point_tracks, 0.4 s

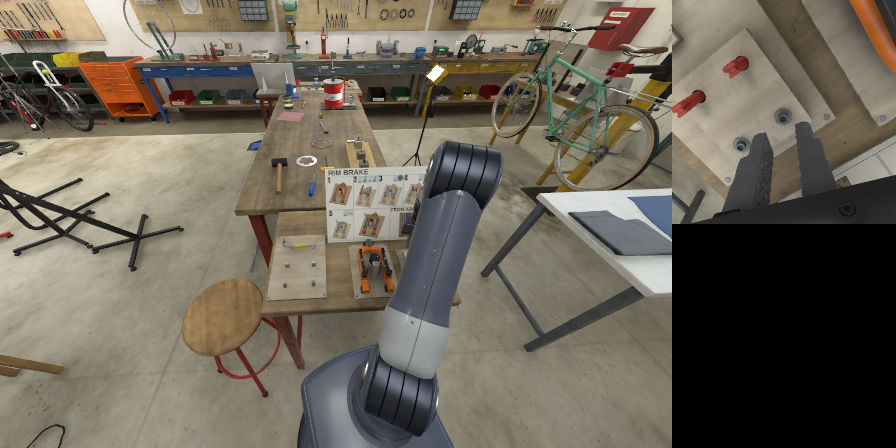R 285 80 836, -1 71 70, -96 -19 18, 21. Camera 726, 0 -71 -71
0: (420.2, 221.4, 0.752)
1: (417.1, 245.6, 0.833)
2: (405.8, 243.2, 0.840)

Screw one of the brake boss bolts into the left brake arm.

0: (419.1, 224.7, 0.763)
1: (416.1, 247.5, 0.846)
2: (405.1, 246.5, 0.849)
